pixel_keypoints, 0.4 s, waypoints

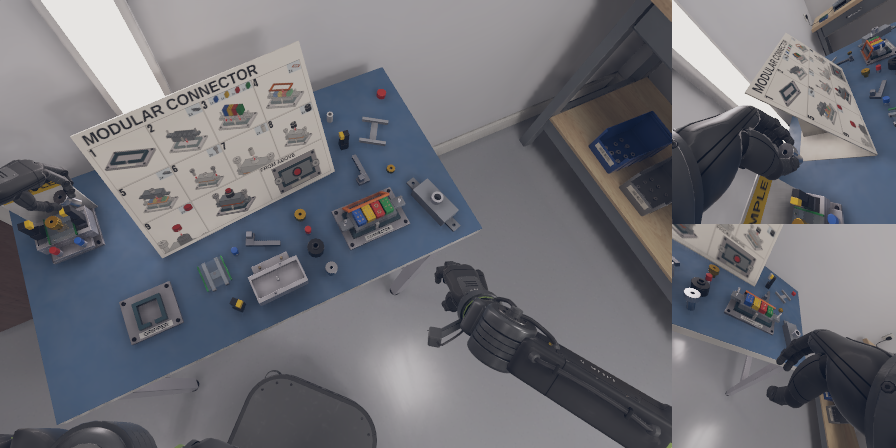R 195 121 747, -4 35 94, -4 -94 35, 30, tips 13 18 104, 20 61 105, 5 60 105, -8 34 56, -18 33 51. L -469 -45 711, 15 29 95, -51 84 -18, 16, tips 13 -24 104, 20 -51 105, 5 -55 105, -8 -36 47, -18 -35 43. Base. Camera 1711, 4 -35 -94

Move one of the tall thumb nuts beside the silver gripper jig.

R629576501608622499605576502t500500500i500500500m500500500r500500500l501500499 L220495595257546572266531573t501486496i499506498m500509496r500499500l500500500 B500500499
